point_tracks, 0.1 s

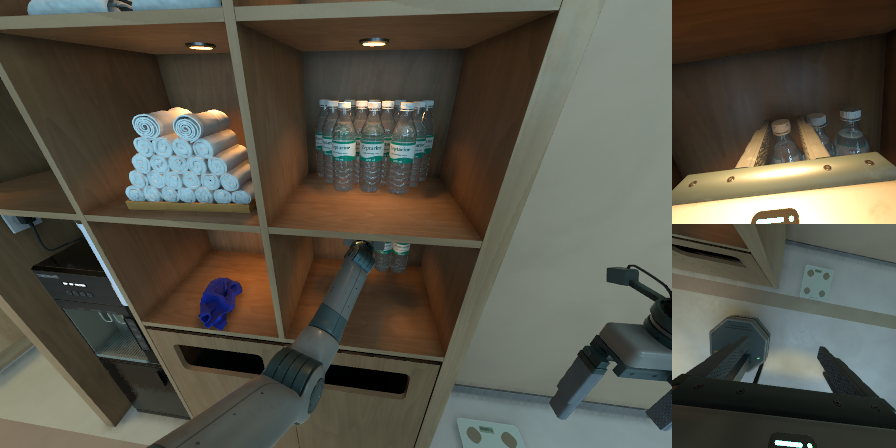R 414 284 381, 0 88 48, 99 5 -9, 128. L 125 -23 923, 24 -49 84, 97 12 -20, 46. Base. Head 6 29. Camera 1508, 0 -88 -48
0: (657.2, 362.7, 0.323)
1: (556.0, 405.6, 0.388)
2: (663.3, 416.8, 0.374)
10: (364.6, 234.0, 0.822)
11: (378.1, 217.7, 0.916)
12: (360.2, 215.6, 0.929)
base: (0.000, 0.000, 0.000)
head: (0.101, 0.501)

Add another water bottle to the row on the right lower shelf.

0: (656.7, 362.5, 0.324)
1: (555.8, 405.5, 0.388)
2: (663.0, 416.6, 0.374)
10: (363.9, 235.2, 0.817)
11: (377.5, 218.7, 0.911)
12: (359.5, 216.6, 0.924)
